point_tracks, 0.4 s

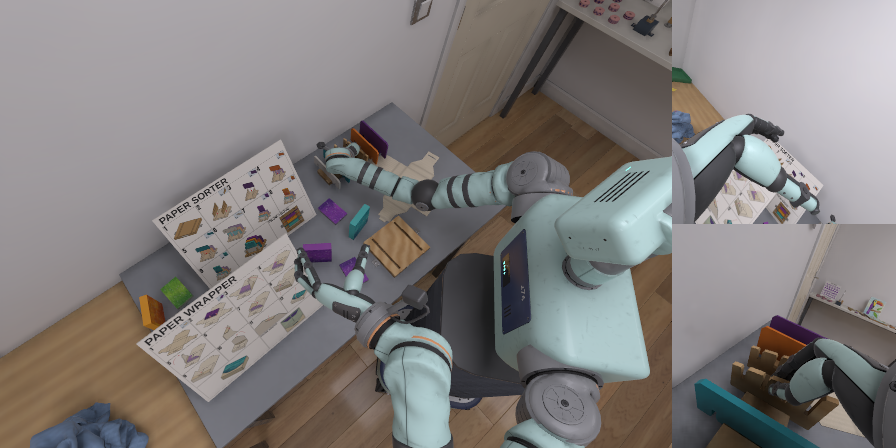R 37 -251 1298, -22 6 97, 78 -59 21, 0, tips 13 31 104, 18 44 106, 4 44 105. L -4 44 553, -5 -74 67, 100 -9 -2, 81, tips 13 10 103, 18 -89 104, 3 -89 105. Base. Camera 1107, 1 -45 -89
0: (354.2, 144.5, 1.181)
1: (343.1, 155.0, 1.295)
2: (347.5, 151.9, 1.300)
3: (0.013, 0.031, 0.104)
4: (0.018, 0.044, 0.106)
5: (0.004, 0.044, 0.105)
10: (336.0, 324.2, 0.472)
11: (364.9, 249.1, 0.552)
12: (299.6, 254.5, 0.554)
13: (0.013, 0.010, 0.103)
14: (0.018, -0.089, 0.104)
15: (0.003, -0.089, 0.105)
base: (0.000, 0.000, 0.000)

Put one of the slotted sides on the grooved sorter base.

0: (354.6, 137.2, 1.149)
1: (343.2, 148.5, 1.264)
2: (347.7, 145.5, 1.268)
3: (0.016, 0.052, 0.096)
4: (0.017, 0.032, 0.101)
5: (0.004, 0.035, 0.100)
10: (335.8, 324.1, 0.472)
11: (364.7, 249.0, 0.552)
12: (299.5, 254.5, 0.554)
